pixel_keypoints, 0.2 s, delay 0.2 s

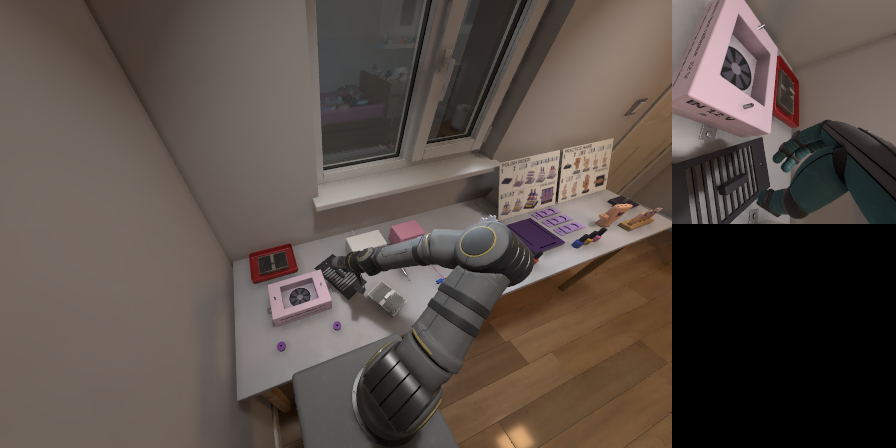R 22 164 827, 14 39 91, -94 -25 25, 30, tips 13 18 105, 20 60 105, 6 60 105. Base. Camera 819, 0 -72 -70

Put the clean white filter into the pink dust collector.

R534566468542584462530574472t500500500i500500500m500500500 B500500500
